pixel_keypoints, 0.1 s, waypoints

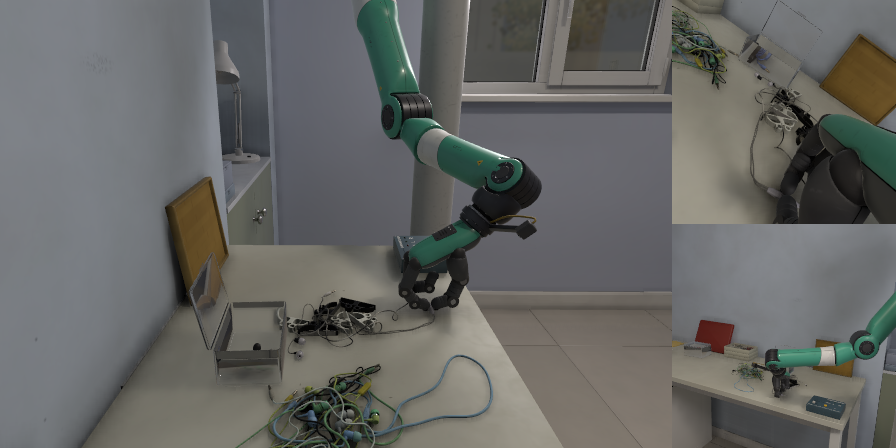R 167 154 811, -5 95 31, -100 -5 -3, 0, tips 24 44 133, 28 67 135, 8 54 87. Camera 405, 0 -95 -31

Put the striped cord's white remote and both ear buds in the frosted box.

R598520494597614494586613494t500503499i500496499m500500496
